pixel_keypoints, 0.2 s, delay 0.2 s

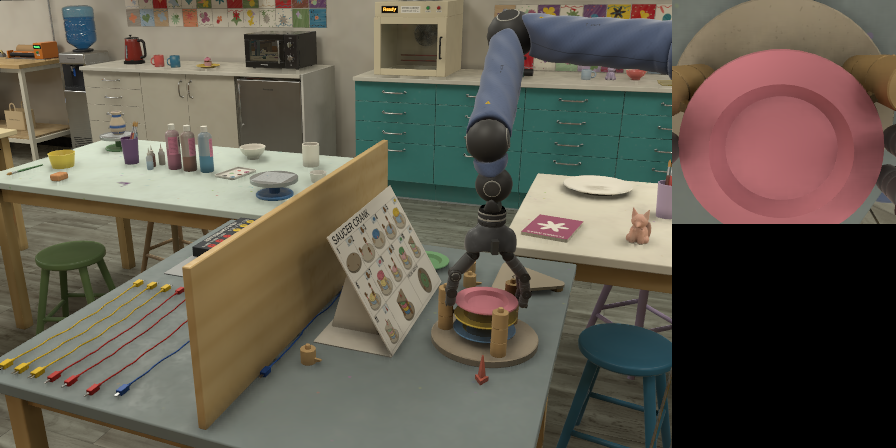R 339 164 1530, 2 94 34, 100 -2 0, 136, tips 0 -82 176, 15 77 178, -15 77 178. Base. Camera 786, -2 -94 -34

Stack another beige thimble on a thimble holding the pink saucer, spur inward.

R652524497611600497688598497t500492500i500511500m500510500 B500500500
